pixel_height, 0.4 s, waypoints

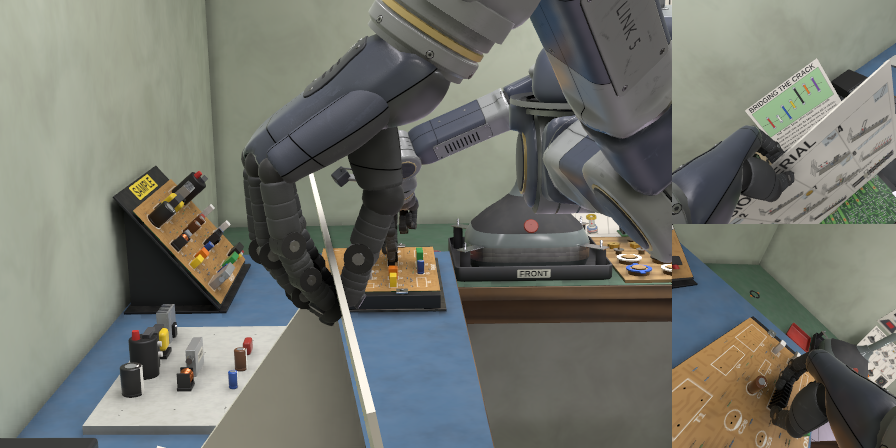R 87 469 1802, 2 100 6, 0 -6 100, 28, tips 14 24 124, 23 60 123, 5 75 126, -10 43 56, -22 42 51. L -5 154 520, 6 99 8, 100 -5 -7, 0, tips 15 -39 124, 21 -52 125, 7 -50 124, -12 -48 122, -28 -50 109. Base. Camera 531, -1 22 97, 100 3 0

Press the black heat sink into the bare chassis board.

R389249062500500500517t501493500i500521503m501501499r500498507l501498506 L335282378t500466482i498524486m498509495r501504498l500500500 B500500500
